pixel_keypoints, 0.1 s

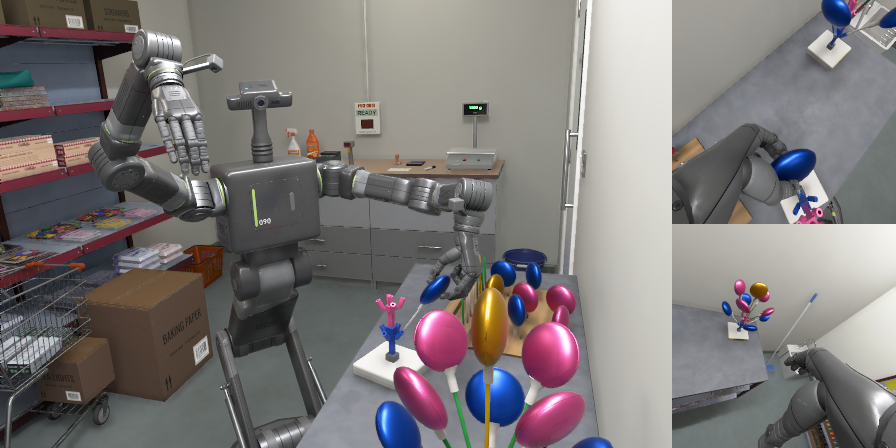R -256 -111 941, 6 96 28, 47 22 -85, 96, tips 15 -12 123, 21 106 124, 4 106 125, -13 107 122, -28 104 102. L 234 143 1191, -64 69 33, -57 -72 40, 28, tips 16 -24 126, 21 -69 126, 5 -67 125, -10 -40 66, -21 -39 60. Base. Camera 1547, -6 -96 -28

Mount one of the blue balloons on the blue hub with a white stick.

R348304500 L639541501596585499605603504t500485497i499508498m499505498r500500500l500500500 B500500500
